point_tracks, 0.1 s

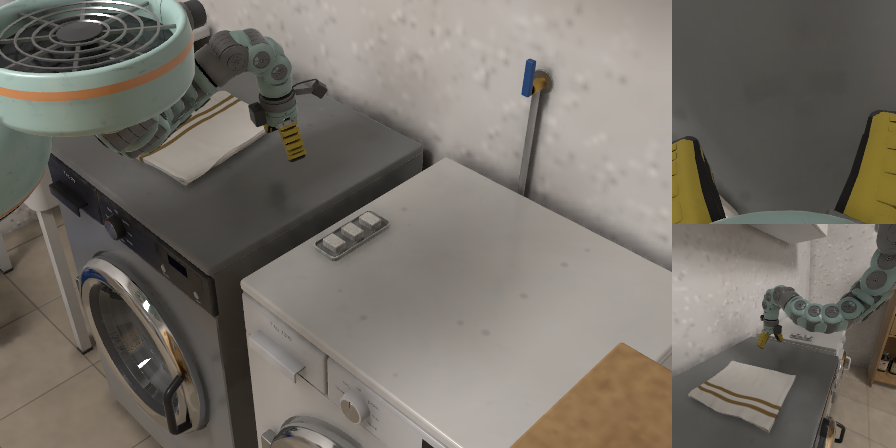R -102 -162 1656, 8 72 69, 46 59 -66, 78. Camera 958, -1 -79 -62
0: (275.5, 91.5, 1.573)
1: (273.3, 128.8, 1.689)
2: (294.2, 154.6, 1.623)

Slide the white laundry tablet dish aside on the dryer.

0: (289.2, 104.8, 1.538)
1: (286.4, 143.3, 1.652)
2: (311.0, 167.9, 1.588)
